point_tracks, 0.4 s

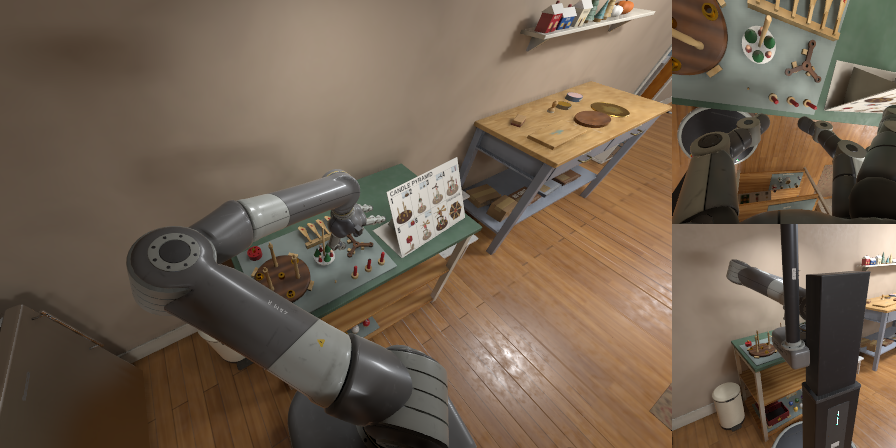R 45 48 907, 13 48 87, 74 -63 23, 38, tips 0 -32 176, 30 125 157, 0 29 178, -30 125 157. Base. Camera 954, 0 -68 -73
0: (344.8, 219.9, 0.802)
1: (342.2, 243.1, 0.900)
2: (354.8, 231.9, 0.913)
3: (0.000, -0.032, 0.176)
4: (0.030, 0.125, 0.157)
5: (0.000, 0.029, 0.178)
6: (-0.030, 0.125, 0.157)
base: (0.000, 0.000, 0.000)

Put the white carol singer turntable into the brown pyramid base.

0: (334.4, 215.5, 0.810)
1: (331.0, 231.4, 0.922)
2: (346.4, 223.9, 0.924)
3: (0.000, -0.033, 0.176)
